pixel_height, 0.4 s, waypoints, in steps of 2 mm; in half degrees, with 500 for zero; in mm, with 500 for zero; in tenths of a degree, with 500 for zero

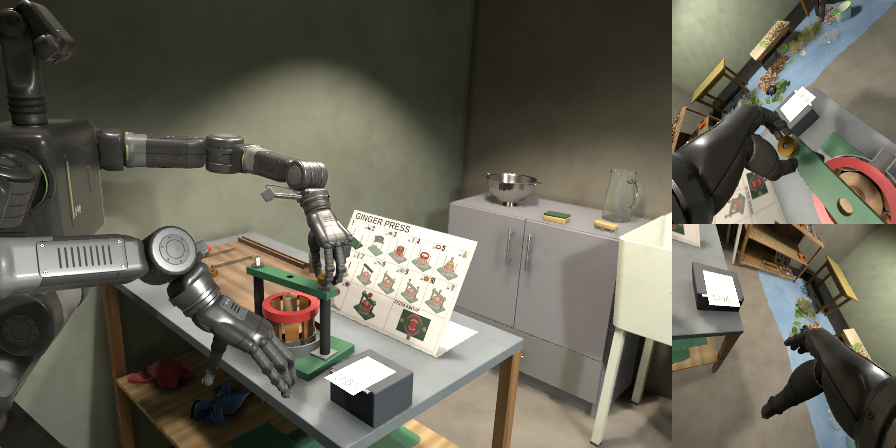R -126 444 703, 0 100 0, 100 0 -4, 96, tips 15 -12 123, 21 106 124, 4 106 125, -13 107 122, -28 104 102. L -19 427 1067, 0 100 0, -52 0 85, 36, tips 15 -21 124, 24 -72 125, 6 -72 125, -10 -42 57, -22 -42 52. Base. Camera 1434, 0 28 96, 100 -1 0

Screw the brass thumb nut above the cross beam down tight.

R247378495t500500500 L324275503500425500501t500500500i500499500m500499500r500501507l501503506 B500500500
